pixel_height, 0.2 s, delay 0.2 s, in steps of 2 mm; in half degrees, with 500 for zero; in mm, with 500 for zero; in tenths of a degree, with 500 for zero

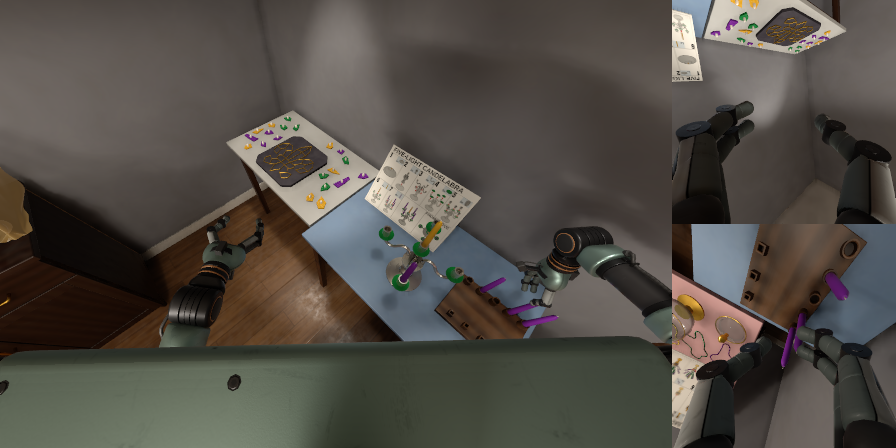R 586 680 181, 11 96 -25, 29 21 93, 28, tips 0 -23 146, 12 22 147, -12 22 146. L -253 506 325, 6 25 97, -98 -17 11, 68, tips 0 43 146, 12 -41 147, -12 -42 147. Base. Camera 1683, 0 84 54, 100 0 0

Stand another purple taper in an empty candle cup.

R546299493508578475501t500499500i500501500m500500500 L241222588500500500501t500500500i500500500m500500500 B500500500
